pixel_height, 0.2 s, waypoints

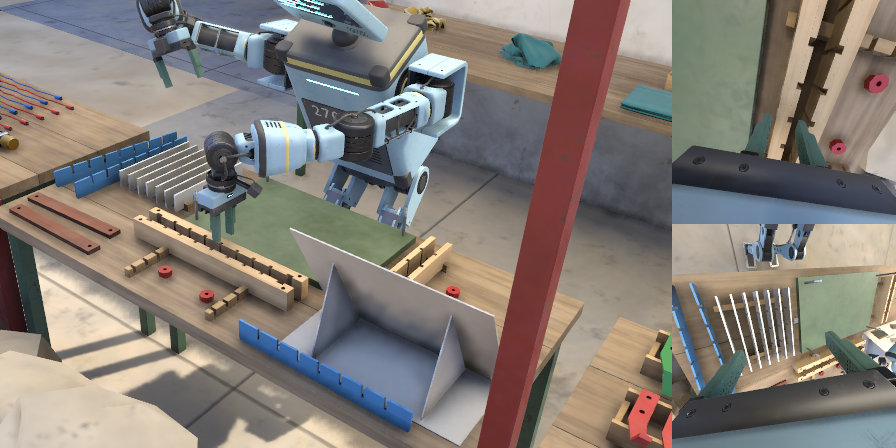R -374 691 1891, 36 90 -25, 80 -43 -42, 110. L -213 899 1447, 0 100 0, -58 0 -81, 34. Base. Camera 960, 3 51 86, 100 -5 0

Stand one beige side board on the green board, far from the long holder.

R183077268 L222239040
